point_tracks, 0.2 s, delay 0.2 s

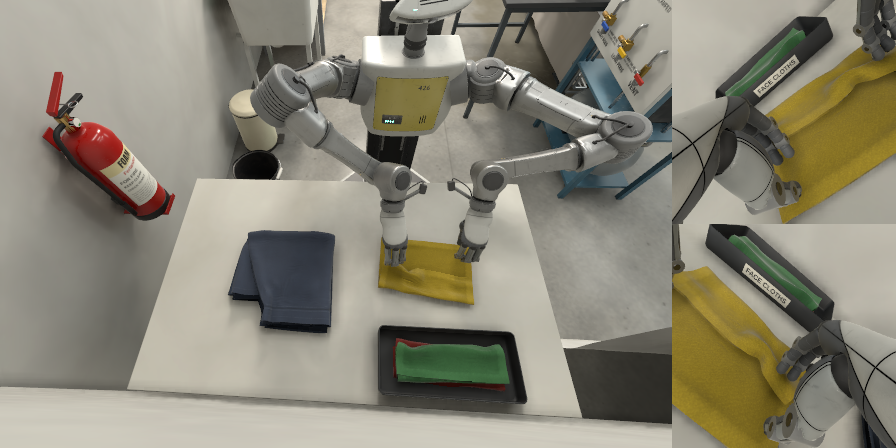R 177 77 943, 4 51 86, 2 86 -51, 52, tips 13 17 134, 25 85 135, 6 85 135, -11 86 131. L 371 73 940, 4 51 86, 18 -85 49, 28, tips 15 -29 134, 25 -72 135, 6 -73 135, -12 -73 131. Base. Camera 919, -4 -49 -87
0: (399.2, 228.9, 0.840)
1: (392.5, 238.2, 0.962)
2: (395.3, 259.9, 0.924)
3: (0.013, 0.017, 0.134)
4: (0.025, 0.085, 0.135)
5: (0.006, 0.085, 0.135)
6: (-0.011, 0.086, 0.131)
10: (472.6, 227.6, 0.837)
11: (458.9, 240.5, 0.952)
12: (459.2, 254.7, 0.928)
13: (0.015, -0.029, 0.134)
14: (0.025, -0.072, 0.135)
15: (0.006, -0.073, 0.135)
16: (-0.012, -0.073, 0.131)
base: (0.000, 0.000, 0.000)

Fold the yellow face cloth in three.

0: (402.9, 235.8, 0.827)
1: (395.9, 243.8, 0.950)
2: (398.5, 269.2, 0.906)
3: (0.012, 0.011, 0.134)
4: (0.025, 0.091, 0.135)
5: (0.006, 0.091, 0.135)
6: (-0.011, 0.091, 0.131)
10: (472.6, 227.5, 0.837)
11: (459.0, 240.3, 0.952)
12: (459.3, 254.7, 0.928)
13: (0.015, -0.028, 0.134)
14: (0.024, -0.073, 0.135)
15: (0.007, -0.073, 0.135)
